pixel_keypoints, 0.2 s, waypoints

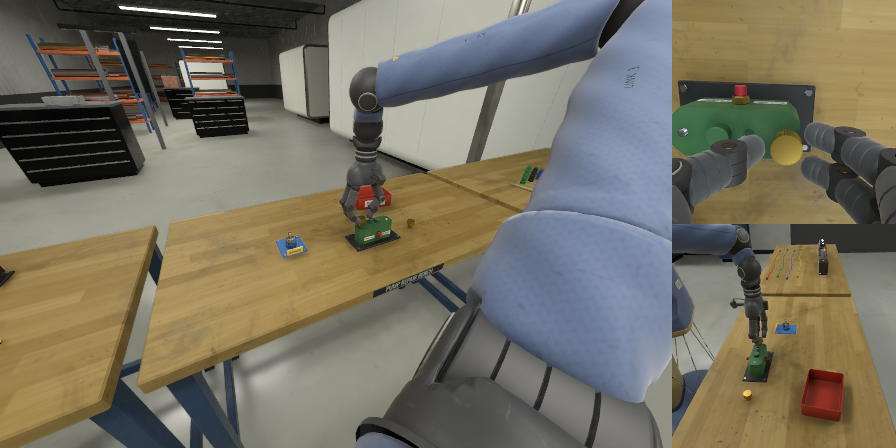R 84 -30 749, 0 85 53, -91 23 -35, 30, tips 0 -27 176, 15 26 178, -15 26 178. Camera 474, 0 -85 -52

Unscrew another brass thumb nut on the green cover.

R527432500531487480519484520t500500500i500500500m500500500
